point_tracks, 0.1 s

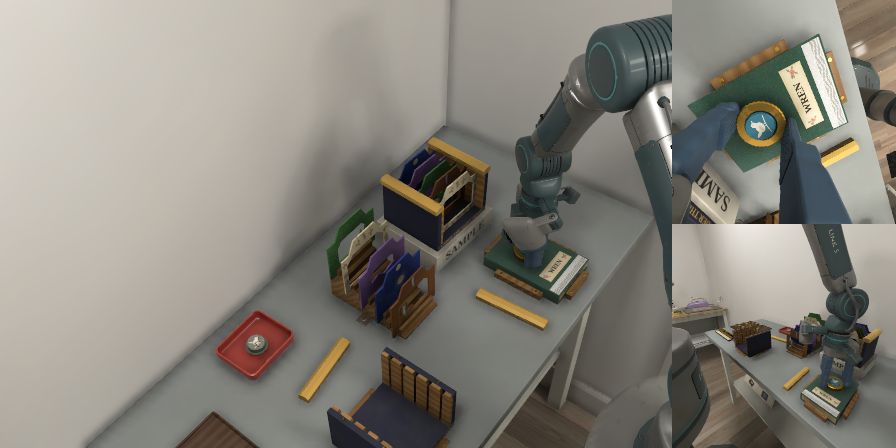R 377 68 1454, 9 75 65, 9 65 -76, 55. Base. Camera 1159, -8 -69 -72
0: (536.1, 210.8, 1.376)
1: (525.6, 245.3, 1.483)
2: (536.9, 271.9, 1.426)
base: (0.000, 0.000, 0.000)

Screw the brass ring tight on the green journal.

0: (531.0, 210.7, 1.378)
1: (527.6, 247.6, 1.478)
2: (519.0, 269.3, 1.435)
